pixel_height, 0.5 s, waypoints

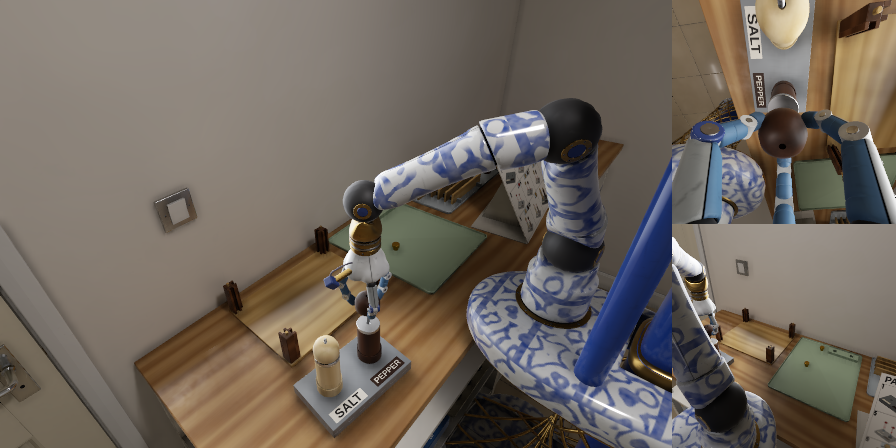R 30 604 586, 1 100 0, -18 0 98, 46, tips 0 -32 146, 27 14 146, -26 15 146. Base. Camera 812, -3 56 83, 100 6 0

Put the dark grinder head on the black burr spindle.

R367305196500499500485t500513495i486490494m514491495 B500500500
